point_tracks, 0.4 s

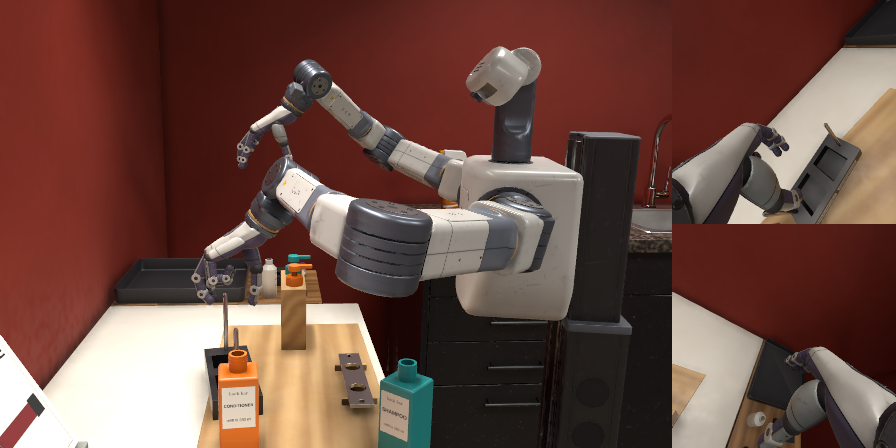R -162 -140 1456, -2 98 20, -99 -4 12, 96, tips 15 -12 123, 21 106 124, 4 106 125, -13 107 122, -28 104 102. L -176 122 1055, -2 98 20, 99 4 -13, 56, tips 15 -11 125, 24 -82 125, 6 -82 125, -10 -40 66, -22 -39 59. Base. Camera 1317, 2 -98 -20
0: (265.4, 110.9, 1.432)
1: (290.2, 163.9, 1.449)
2: (241.4, 162.4, 1.463)
3: (0.015, -0.012, 0.123)
4: (0.021, 0.106, 0.124)
5: (0.004, 0.106, 0.125)
6: (-0.013, 0.107, 0.122)
7: (-0.028, 0.104, 0.102)
10: (229.4, 225.9, 1.031)
11: (252.5, 296.7, 1.050)
12: (209.0, 294.0, 1.060)
13: (0.015, -0.011, 0.125)
14: (0.024, -0.082, 0.125)
15: (0.006, -0.082, 0.125)
16: (-0.010, -0.040, 0.066)
17: (-0.022, -0.039, 0.059)
base: (0.000, 0.000, 0.000)

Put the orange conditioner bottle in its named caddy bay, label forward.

0: (265.3, 110.9, 1.431)
1: (290.1, 163.9, 1.449)
2: (241.3, 162.4, 1.462)
10: (230.7, 225.8, 0.947)
11: (245.3, 306.3, 0.949)
12: (219.7, 296.2, 0.994)
13: (0.015, -0.022, 0.123)
14: (0.023, -0.078, 0.125)
15: (0.006, -0.077, 0.124)
16: (-0.010, -0.041, 0.066)
17: (-0.021, -0.039, 0.058)
